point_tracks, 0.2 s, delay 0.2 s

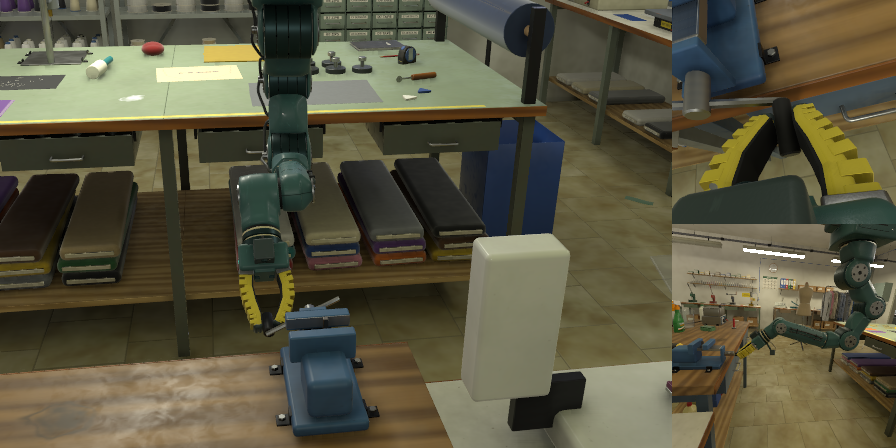R -105 159 1195, 11 89 -43, -99 6 -14, 14. Base. Camera 656, 1 -91 -41
0: (262.1, 254.9, 1.247)
1: (278.5, 324.3, 1.197)
2: (256.7, 325.9, 1.192)
base: (0.000, 0.000, 0.000)

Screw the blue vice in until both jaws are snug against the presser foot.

0: (315.1, 267.0, 1.271)
1: (330.3, 336.0, 1.222)
2: (315.6, 337.2, 1.219)
base: (0.000, 0.000, 0.001)
